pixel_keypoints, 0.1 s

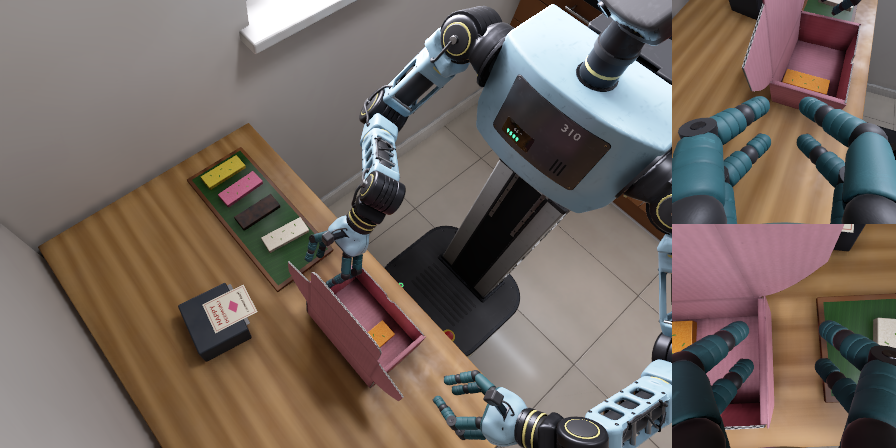R -21 92 1031, -49 68 54, -61 -71 35, 56, tips 19 -36 131, 19 36 131, -19 36 131, -19 -36 131. L 200 302 849, -68 -8 73, 53 -74 41, 23, tips 19 20 131, 19 -19 131, -19 -19 131, -19 20 131. Base. Camera 1079, 4 -46 -89

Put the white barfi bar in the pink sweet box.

R497470534480546532460505534t500500500i500500500m500500500r500500500 L677794500619738501606774499t500499500i500500500m500500500r500500500 B500500500
